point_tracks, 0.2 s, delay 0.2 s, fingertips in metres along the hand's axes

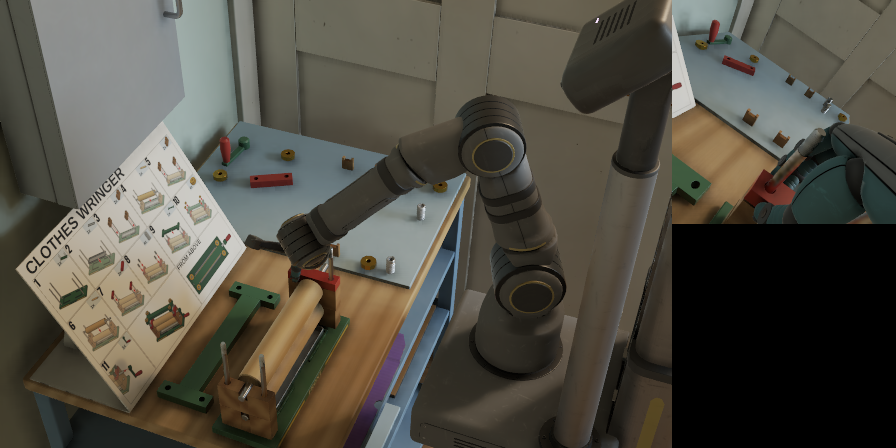R -59 78 1644, -22 66 71, 39 -61 69, 20, tips 14 24 104, 18 56 105, 4 57 105. Base. Camera 1249, -1 -76 -65
0: (314.5, 221.9, 1.559)
1: (294.7, 277.6, 1.630)
2: (304.7, 262.0, 1.658)
3 thumb: (0.014, 0.024, 0.104)
4 index: (0.018, 0.056, 0.105)
5 middle: (0.004, 0.057, 0.105)
base: (0.000, 0.000, 0.000)

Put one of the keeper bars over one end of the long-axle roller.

0: (311.2, 183.0, 1.525)
1: (289.3, 245.4, 1.591)
2: (303.4, 223.1, 1.631)
3 thumb: (0.013, 0.014, 0.104)
4 index: (0.018, 0.065, 0.105)
5 middle: (0.004, 0.066, 0.105)
